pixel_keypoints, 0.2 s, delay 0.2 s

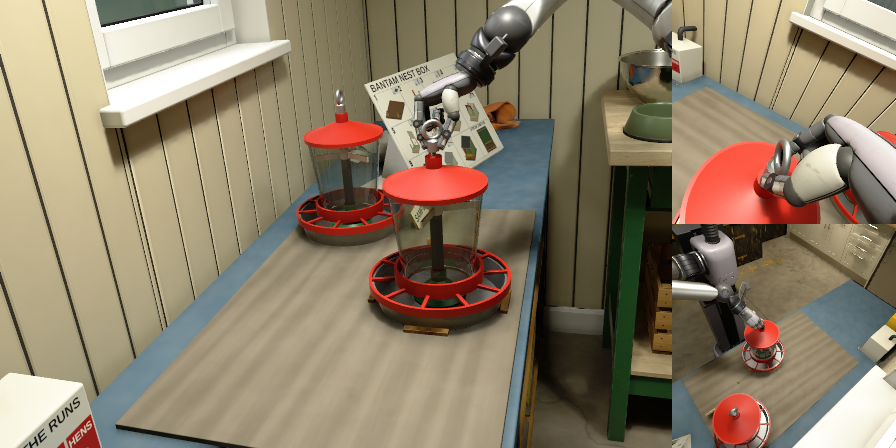R 146 -125 1003, -10 99 -5, -93 -8 35, 5, tips 12 25 104, 13 48 105, 5 38 53, -8 36 47. Base. Camera 569, -10 -92 -39

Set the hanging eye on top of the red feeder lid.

R603267501601382502588381501t503521492i504480491r500500500 B500500500
